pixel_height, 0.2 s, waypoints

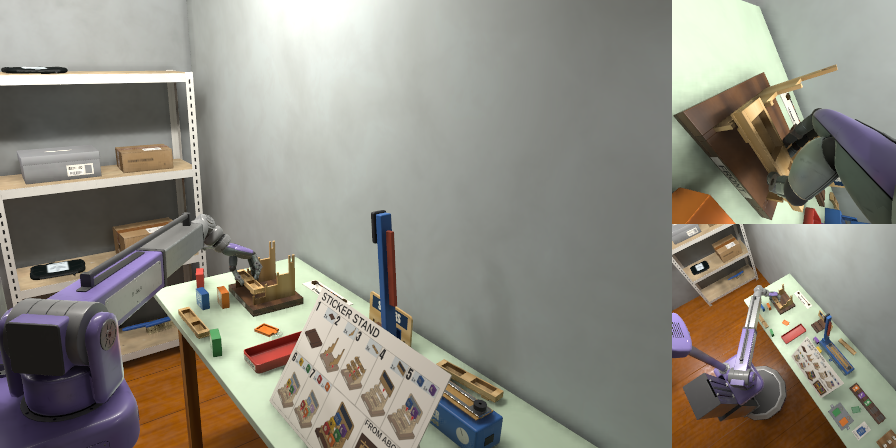R -281 718 1570, 29 88 -38, 81 -2 58, 31, tips 15 24 122, 21 70 123, 4 69 123, -13 63 120, -28 65 108. Base. Camera 797, 0 31 95, 100 -1 0

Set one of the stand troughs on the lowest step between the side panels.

R250279075501500500486t502522492i500485497m500490497r500500500l500500500 B500499500
